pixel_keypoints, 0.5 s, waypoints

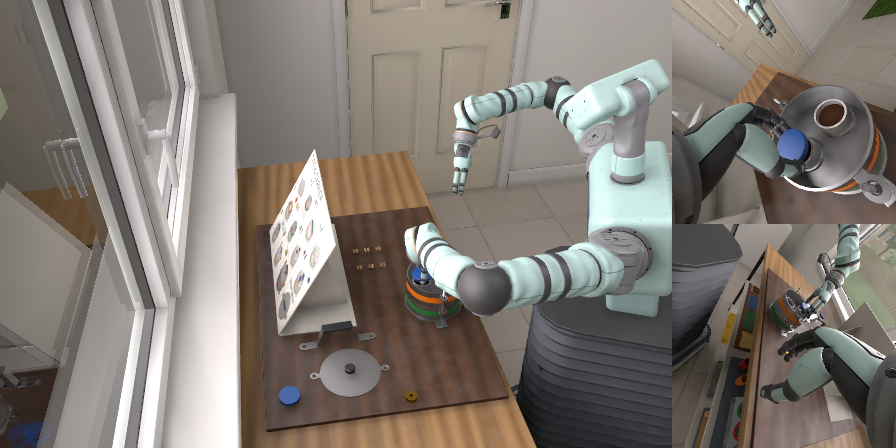R 348 -108 1753, 4 80 61, -38 57 -73, 48, tips 13 9 105, 20 69 106, 5 69 105. L 211 120 1541, 5 79 61, -1 61 -79, 42, tips 12 -12 104, 20 -67 105, 6 -67 105. Base. Camera 1954, -4 -79 -61

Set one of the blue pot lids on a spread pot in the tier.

R627385500626430502619451498t500500500m500500500 L586520505585587508583568501t502492500i499504500m500504499 B500500500
